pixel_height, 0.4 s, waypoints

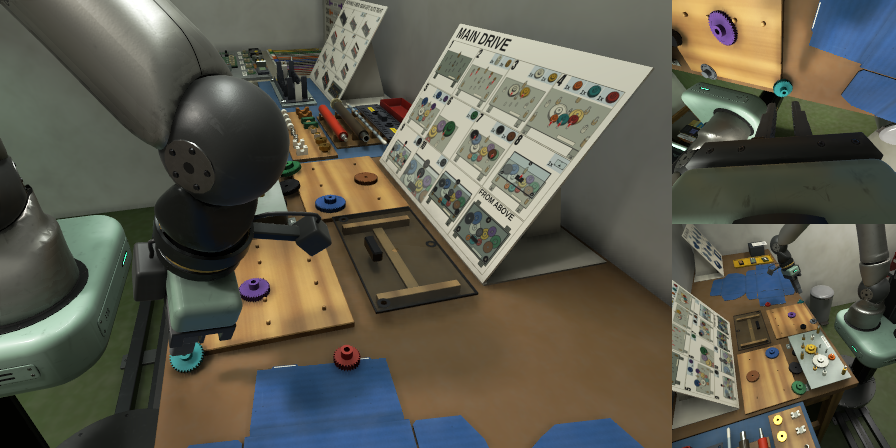R -154 293 287, -38 90 19, 33 33 -88, 22. Base. Camera 362, -1 53 85, 100 2 0

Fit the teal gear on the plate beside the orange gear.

R175337063523524480500 B500500500
